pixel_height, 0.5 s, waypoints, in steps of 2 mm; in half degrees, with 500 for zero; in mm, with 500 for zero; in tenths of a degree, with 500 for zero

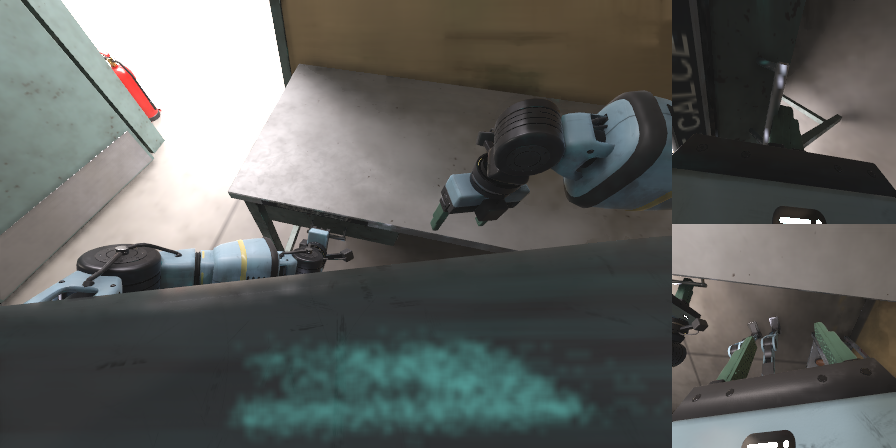R 240 435 255, 1 100 1, 99 -1 11, 81. L -34 683 341, 16 70 69, -16 71 -68, 0. Base. Camera 1379, 0 87 50, 100 0 0

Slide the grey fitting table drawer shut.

R458220472 L324236348500500500500 B500500500
